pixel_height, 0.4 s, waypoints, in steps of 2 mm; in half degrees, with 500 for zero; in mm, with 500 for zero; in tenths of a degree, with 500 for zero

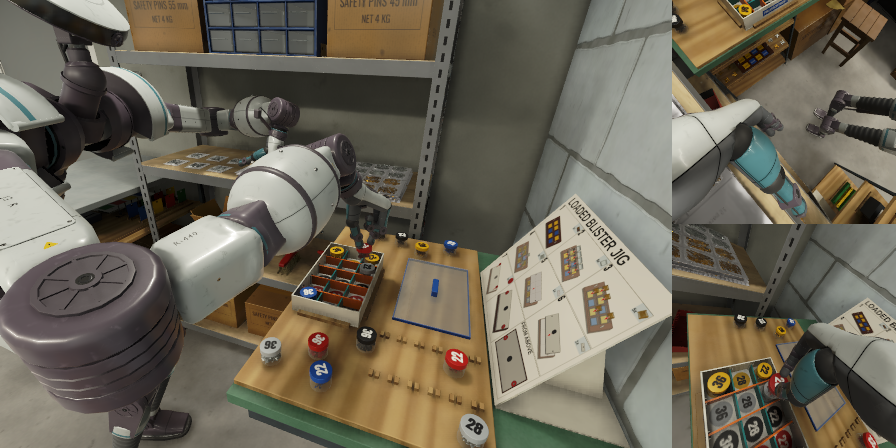R 87 383 697, -1 100 4, 90 -1 44, 3, tips 21 42 153, 24 76 155, 9 56 81. L -280 368 1078, -73 67 13, -52 -67 52, 119, tips 21 14 152, 30 -130 154, 6 -130 154. Base. Camera 1352, 2 44 90, 100 -4 0

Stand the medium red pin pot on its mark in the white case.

R342254482500500502497t502509497i501492498m500500500 L251179492500500500500 B500500500
